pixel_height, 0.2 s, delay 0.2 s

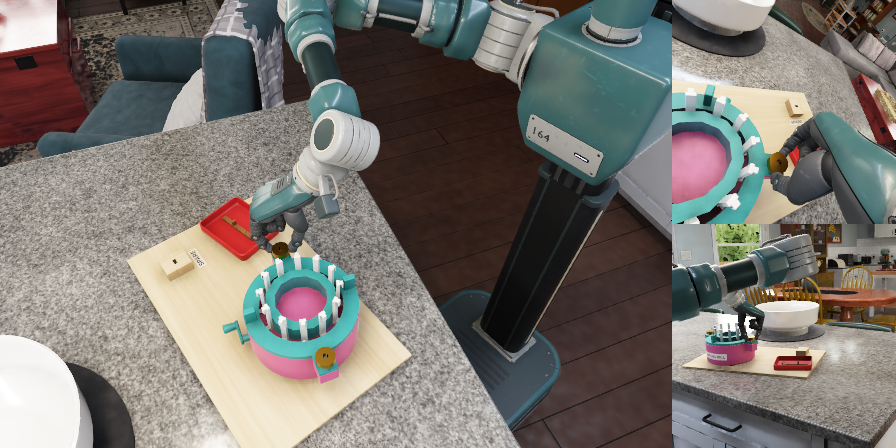R -92 617 497, 2 100 -6, -100 2 5, 10, tips 14 30 124, 16 65 124, 7 45 63, -10 43 56, -22 41 51. Base. Camera 721, 0 75 66, 100 1 0

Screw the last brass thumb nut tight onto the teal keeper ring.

R280246106500512499490t508523492i502480493m500500500r500500500l501499501
